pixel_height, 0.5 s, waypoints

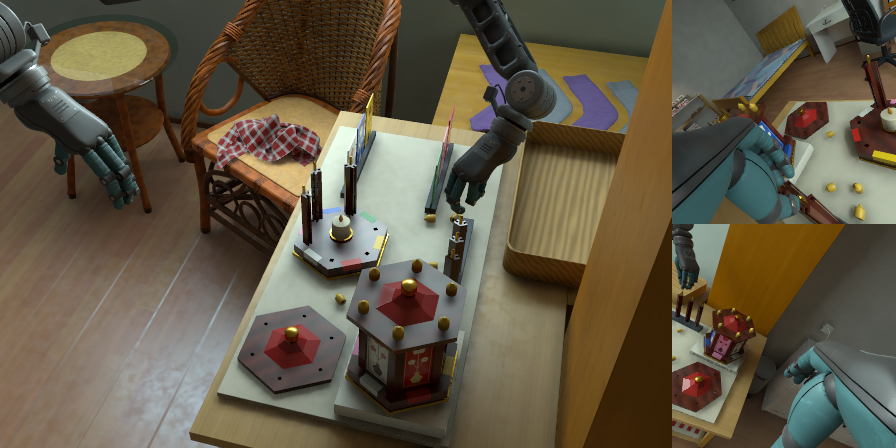R -330 678 820, 0 100 -1, 90 0 -43, 96, tips 15 -12 123, 21 106 124, 4 106 125, -13 107 122. L 228 948 1075, -7 100 -5, 76 9 65, 18, tips 15 -30 124, 23 -64 125, 6 -63 125, -10 -40 66. Base. Camera 1165, 0 68 73, 100 1 0

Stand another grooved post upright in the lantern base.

R094177487500500500500t500500500 L463202210499433500499t500501500i500500500m500500500r500500500 B500500500
